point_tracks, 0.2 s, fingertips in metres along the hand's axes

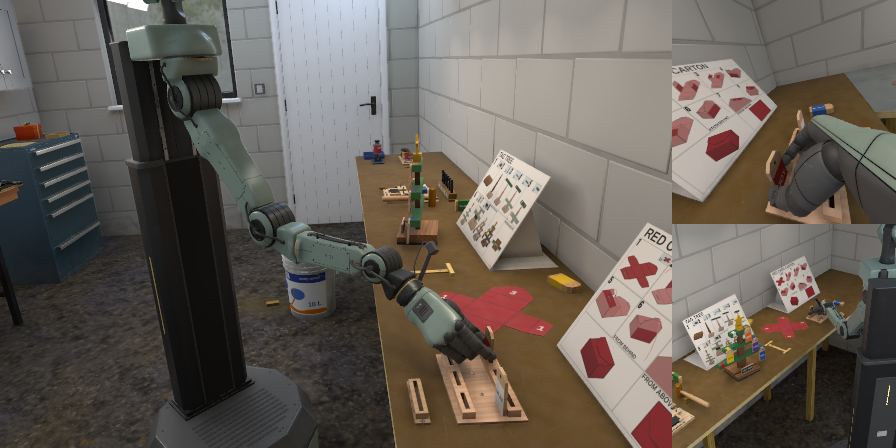R 294 241 974, 81 56 18, 0 32 -95, 21, tips 20 29 149, 20 84 150, 8 53 86, -13 49 77. Base. Camera 601, -6 -95 -32
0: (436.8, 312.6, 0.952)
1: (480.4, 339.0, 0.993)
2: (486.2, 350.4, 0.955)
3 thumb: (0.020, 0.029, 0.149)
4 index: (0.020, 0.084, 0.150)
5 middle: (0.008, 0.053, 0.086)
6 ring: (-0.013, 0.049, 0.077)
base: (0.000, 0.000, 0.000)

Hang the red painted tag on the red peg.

0: (436.9, 311.3, 0.951)
1: (481.5, 339.8, 0.985)
2: (485.1, 346.9, 0.961)
3 thumb: (0.020, 0.042, 0.146)
4 index: (0.021, 0.071, 0.147)
5 middle: (0.008, 0.053, 0.082)
6 ring: (-0.013, 0.049, 0.075)
